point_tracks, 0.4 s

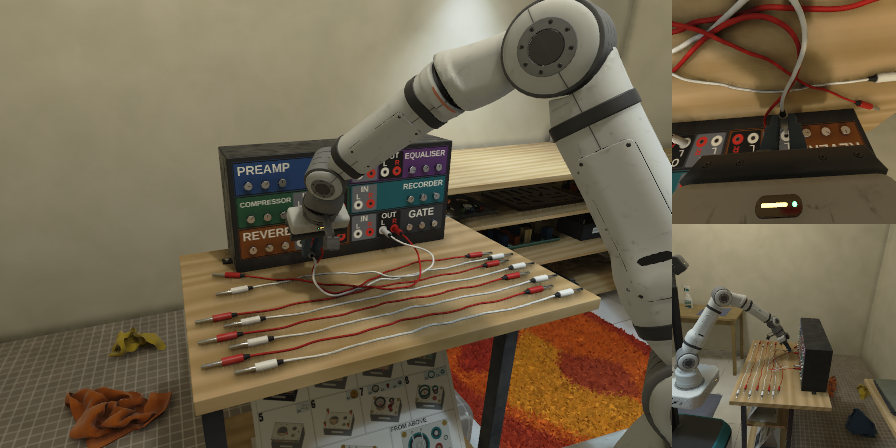R -53 53 889, -18 61 77, -94 13 -33, 12. Base. Camera 422, -1 -94 -35
0: (318.4, 212.0, 0.797)
1: (316.6, 247.6, 0.895)
2: (302.0, 249.9, 0.884)
base: (0.000, 0.000, 0.000)

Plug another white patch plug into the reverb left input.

0: (318.6, 210.9, 0.801)
1: (313.7, 246.9, 0.896)
2: (304.5, 248.2, 0.890)
